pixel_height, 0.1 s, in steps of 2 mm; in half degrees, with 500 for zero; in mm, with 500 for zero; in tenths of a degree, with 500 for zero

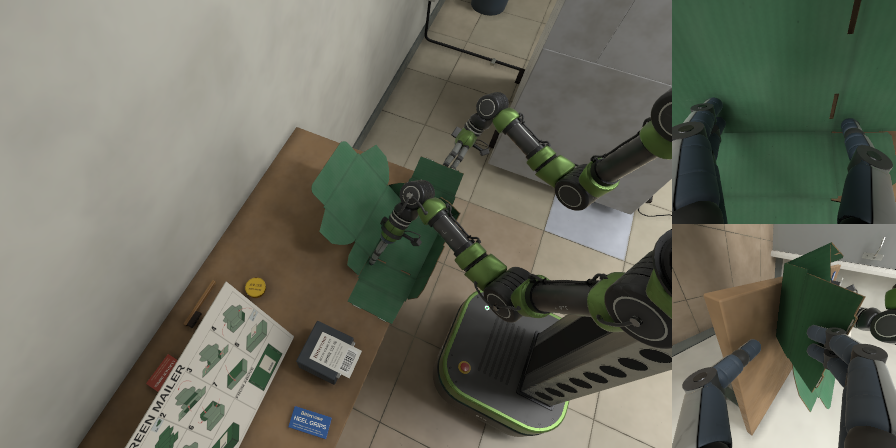R 331 1167 834, -56 45 -69, -3 -85 -53, 51, tips 0 -35 145, 12 33 146, -12 33 147. L 137 1226 603, -10 99 10, -60 2 -80, 126, tips 0 75 145, 12 -74 147, -12 -74 147. Base. Camera 2043, -1 88 48, 100 1 0

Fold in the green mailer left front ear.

R450158455508492499508t500497500i500504500m500504500 L388244415502498496483t500488501i500515502m500508499 B500500500
